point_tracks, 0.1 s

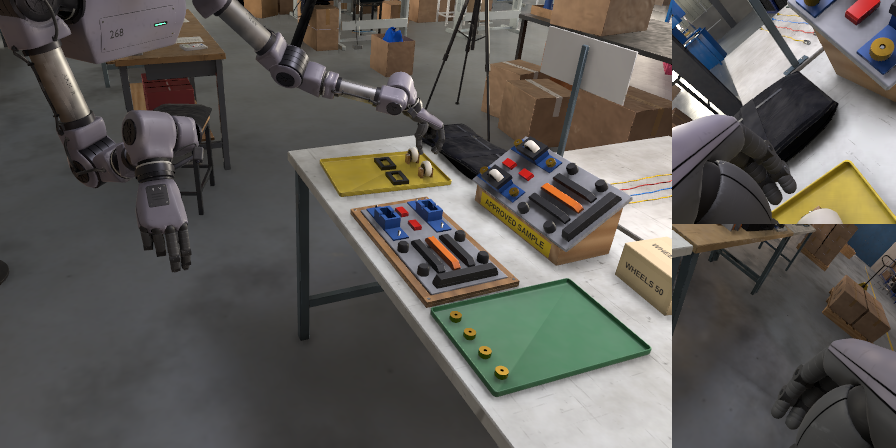R -276 58 997, -2 86 50, 36 48 -80, 29, tips 15 25 124, 22 69 125, 5 69 125, -11 40 66, -27 38 60. L 283 -228 1743, -2 86 50, -96 12 -25, 30, tips 15 -24 125, 22 -69 125, 5 -69 126, -11 -40 66, -27 -38 60. Base. Camera 773, 2 -86 -50
0: (169.1, 195.4, 0.936)
1: (175.9, 249.0, 1.016)
2: (179.9, 263.5, 0.977)
3: (0.015, 0.025, 0.124)
4: (0.022, 0.069, 0.125)
5: (0.005, 0.069, 0.125)
6: (-0.011, 0.040, 0.066)
7: (-0.027, 0.038, 0.060)
10: (431.2, 111.2, 1.683)
11: (419.6, 149.6, 1.737)
12: (434.7, 148.1, 1.749)
13: (0.015, -0.024, 0.125)
14: (0.022, -0.069, 0.125)
15: (0.005, -0.069, 0.126)
16: (-0.011, -0.040, 0.066)
17: (-0.027, -0.038, 0.060)
base: (0.000, 0.000, 0.000)

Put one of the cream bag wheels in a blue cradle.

0: (169.1, 195.4, 0.936)
1: (175.9, 248.9, 1.016)
2: (179.9, 263.6, 0.977)
4: (0.023, 0.068, 0.125)
5: (0.005, 0.068, 0.125)
7: (-0.027, 0.038, 0.059)
10: (430.9, 118.6, 1.695)
11: (419.3, 156.5, 1.749)
12: (434.3, 155.0, 1.762)
13: (0.015, -0.024, 0.124)
14: (0.022, -0.070, 0.125)
16: (-0.012, -0.040, 0.066)
